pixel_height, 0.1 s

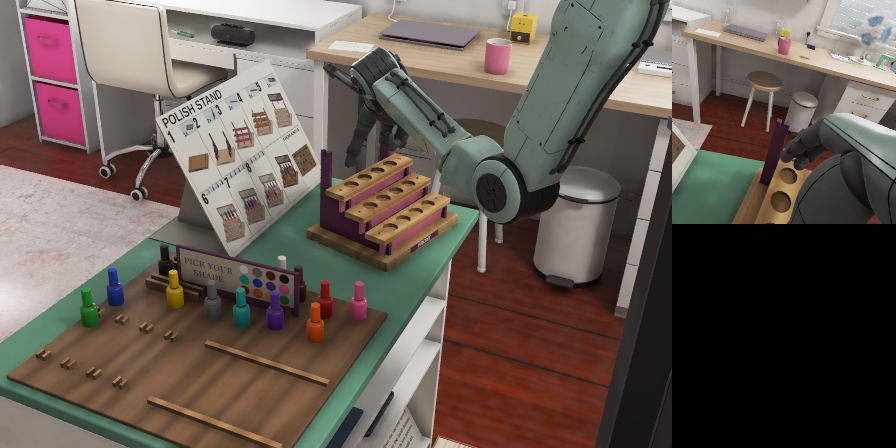R 83 631 1457, -26 94 22, 65 0 76, 103, tips 19 -4 149, 31 117 150, 8 120 150, -13 48 80. Base. Camera 803, 1 48 88, 100 -2 0

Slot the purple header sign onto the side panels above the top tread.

R365151176499498498484t500509500i500490500m500489500r500500500 B500500500
